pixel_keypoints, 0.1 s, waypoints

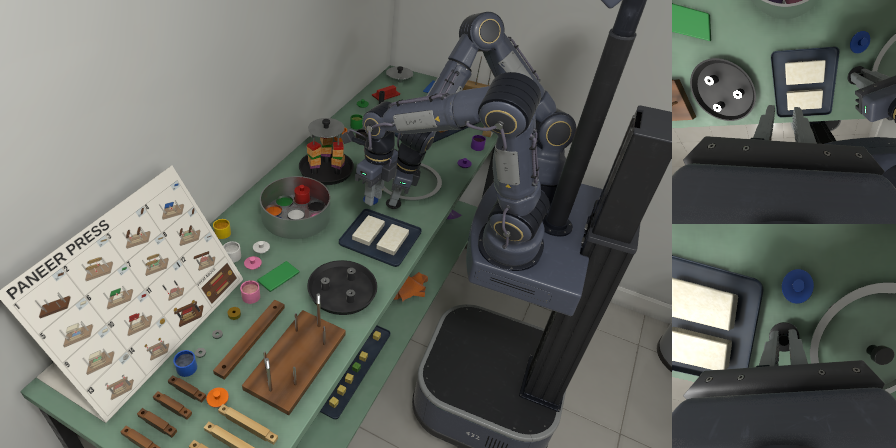R 169 -72 1640, -21 71 67, 17 -65 74, 13. L 94 -69 1411, -4 73 68, 62 -51 59, 26. Base. Camera 1067, 1 -75 -66

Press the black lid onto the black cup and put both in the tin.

R567394496555446499556440493 L541400500
